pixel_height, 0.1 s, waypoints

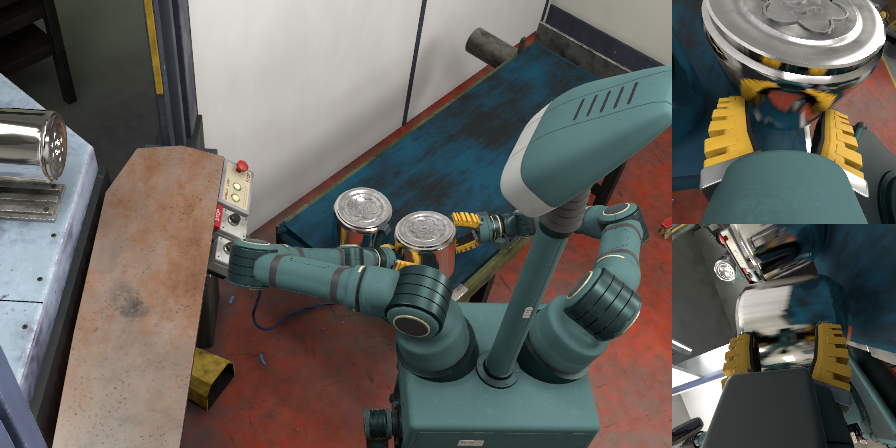R 413 1682 1408, -98 11 -15, 14 97 -18, 63. L 273 1682 1312, 74 51 43, 60 -22 -77, 67. Camera 1812, 5 76 65, 100 -6 0

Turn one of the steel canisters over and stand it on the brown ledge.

R439233164483500486497 L395259164491494475494
